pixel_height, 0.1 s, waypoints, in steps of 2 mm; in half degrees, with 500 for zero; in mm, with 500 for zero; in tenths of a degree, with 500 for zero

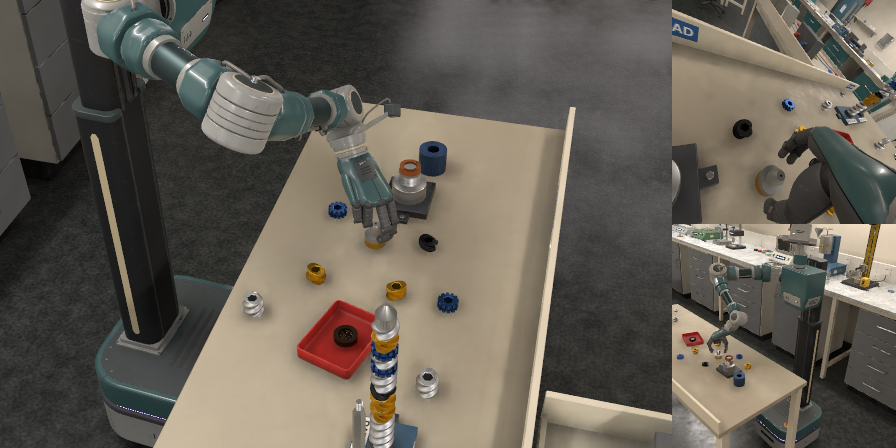R 60 1091 1282, 1 100 1, 48 0 -88, 54, tips 15 12 124, 24 81 125, 6 81 125, -10 40 66, -21 39 60. Base. Camera 1919, -1 65 76, 100 1 0

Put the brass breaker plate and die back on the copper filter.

R374233403500500500501t500499500i500500500m500500500r500500500l500500500 B500500499
